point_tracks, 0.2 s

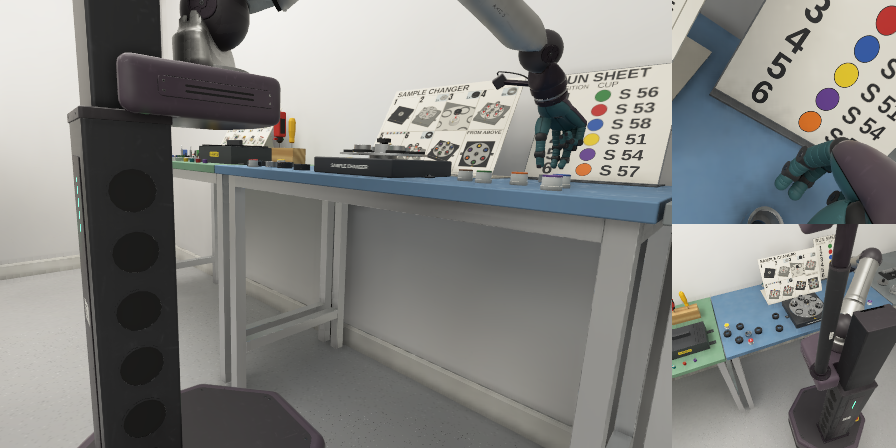R 469 -136 843, -4 98 18, 83 -7 55, 58, tips 15 10 124, 23 83 126, 6 83 125, -10 40 66, -21 39 60. Base. Camera 861, 3 -98 -17
0: (556.0, 104.3, 0.822)
1: (538.9, 160.7, 0.822)
2: (557.6, 161.4, 0.865)
3: (0.015, 0.010, 0.124)
4: (0.023, 0.083, 0.126)
5: (0.006, 0.083, 0.125)
6: (-0.010, 0.040, 0.066)
7: (-0.021, 0.039, 0.060)
base: (0.000, 0.000, 0.000)

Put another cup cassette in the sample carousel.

0: (555.8, 110.6, 0.824)
1: (538.7, 166.8, 0.824)
2: (557.4, 167.2, 0.867)
4: (0.024, 0.084, 0.126)
6: (-0.010, 0.041, 0.066)
